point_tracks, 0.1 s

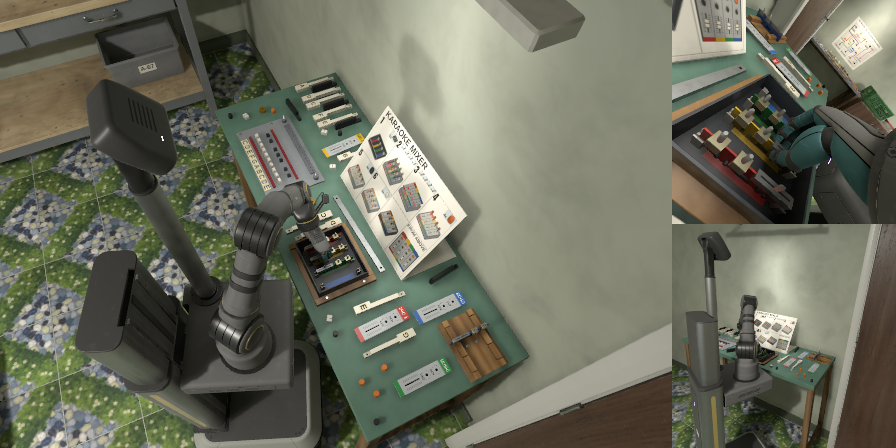R -36 89 1353, 4 50 86, 46 76 -46, 8, tips 12 29 105, 20 50 105, 4 50 105. Base. Camera 1247, 1 -51 -86
0: (319.7, 233.7, 1.250)
1: (320.5, 249.5, 1.360)
2: (324.8, 257.0, 1.347)
3: (0.012, 0.029, 0.105)
4: (0.020, 0.050, 0.105)
5: (0.004, 0.050, 0.105)
base: (0.000, 0.000, 0.000)

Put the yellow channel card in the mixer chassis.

0: (319.8, 233.8, 1.250)
1: (320.2, 249.0, 1.361)
2: (325.1, 257.6, 1.346)
3: (0.012, 0.027, 0.105)
4: (0.020, 0.053, 0.105)
5: (0.004, 0.053, 0.105)
